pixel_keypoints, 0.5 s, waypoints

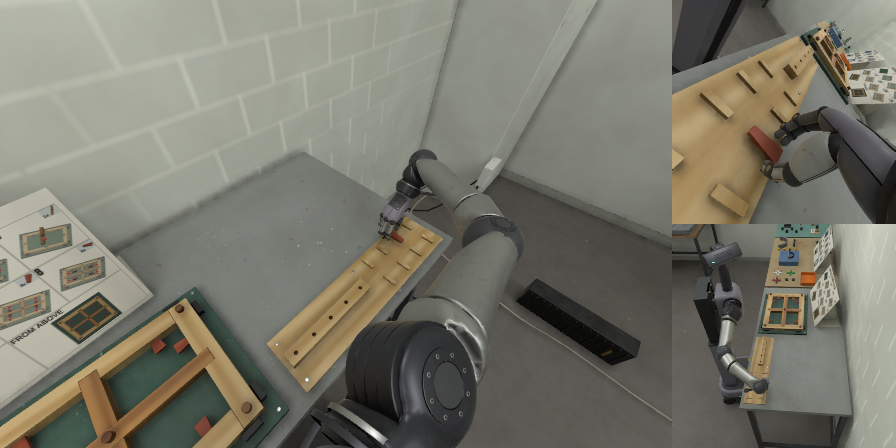R 157 22 744, 0 67 74, -73 51 -46, 31, tips 13 18 104, 20 61 105, 6 61 106, -9 34 56. Base. Head -56 48. Camera 589, 0 -67 -75

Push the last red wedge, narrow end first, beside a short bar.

R562465503559505500550517506t500503500i500496500m500494499r500500500 B500500500
